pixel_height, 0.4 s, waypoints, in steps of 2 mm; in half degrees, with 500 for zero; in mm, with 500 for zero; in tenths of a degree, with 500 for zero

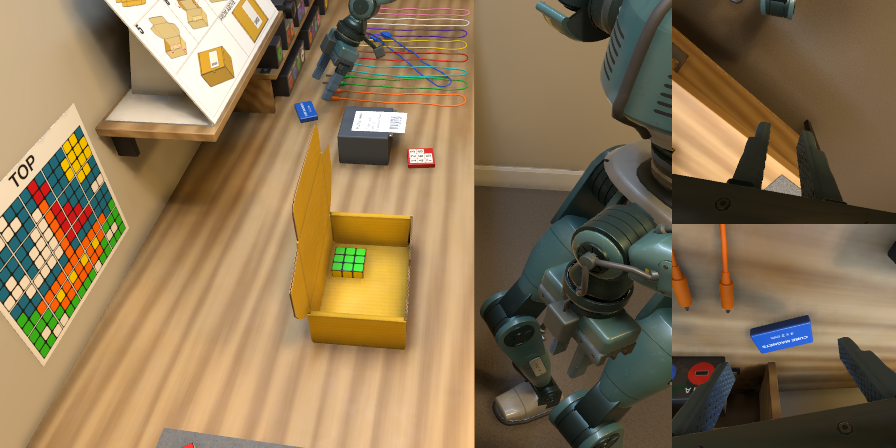R -78 699 1216, -52 84 -13, 23 -1 -97, 97. L 253 632 397, 1 100 1, 35 0 -94, 26. Base. Camera 1553, -4 69 72, 100 6 0

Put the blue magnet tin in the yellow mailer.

R308106399500500500500 L567356461500500500500 B500500500
